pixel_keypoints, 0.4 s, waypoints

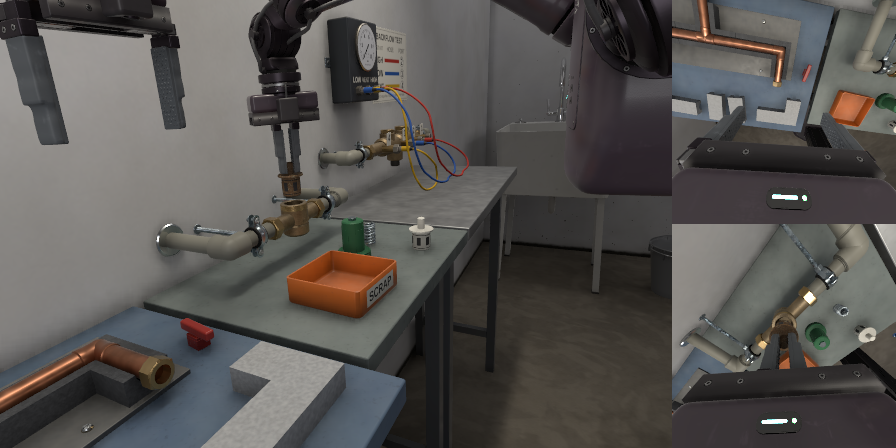R -81 -101 742, 8 95 29, 94 -17 30, 12. L -185 -88 369, 7 96 29, 43 -29 86, 110. Base. Camera 278, -7 -96 -28

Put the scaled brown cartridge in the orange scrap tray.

R460306418461423423473420420 L253126500 B500500500
